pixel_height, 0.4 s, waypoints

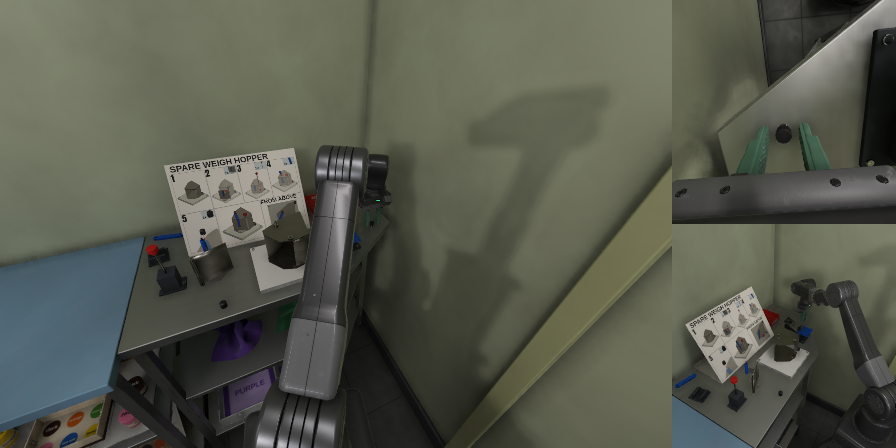R 136 576 804, 0 100 0, -92 0 -40, 33. Base. Camera 601, 0 59 81, 100 0 0

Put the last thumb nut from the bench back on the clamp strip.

R371221025500500500477
